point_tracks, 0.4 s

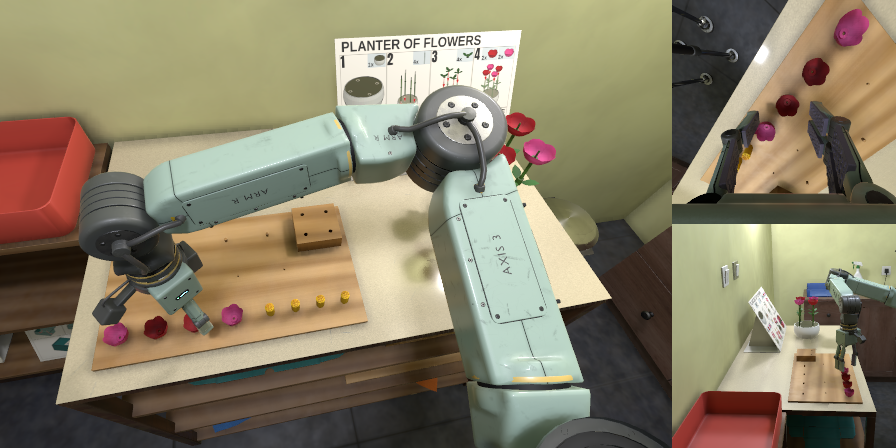R -231 136 563, -5 58 81, -75 -55 36, 63. Base. Camera 629, 6 -58 -81
0: (162.0, 273.5, 0.465)
1: (204.8, 326.6, 0.548)
2: (172.8, 292.7, 0.578)
base: (0.000, 0.000, 0.000)

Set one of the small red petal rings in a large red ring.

0: (163.8, 279.3, 0.481)
1: (203.4, 330.8, 0.563)
2: (174.1, 296.0, 0.594)
